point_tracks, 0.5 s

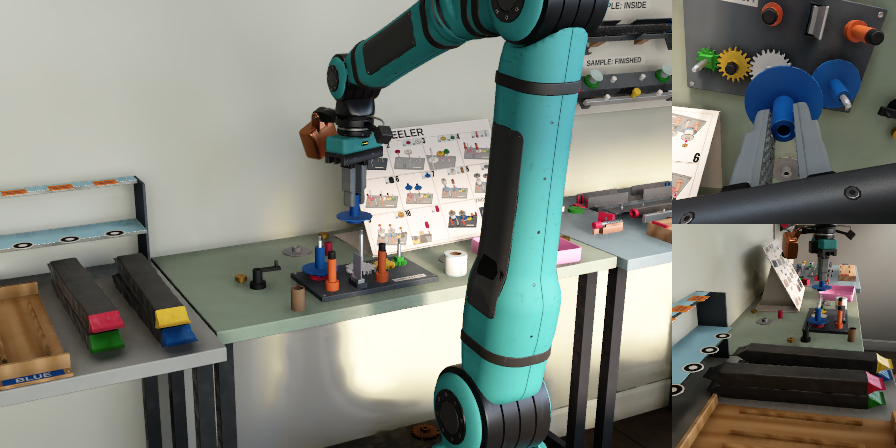R 34 -47 1617, 0 96 28, -65 21 -73, 16. Camera 568, -1 -96 -28
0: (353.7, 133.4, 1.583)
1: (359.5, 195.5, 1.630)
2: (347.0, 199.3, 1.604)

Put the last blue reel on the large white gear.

0: (359.8, 137.7, 1.596)
1: (363.3, 200.0, 1.638)
2: (356.4, 202.2, 1.623)
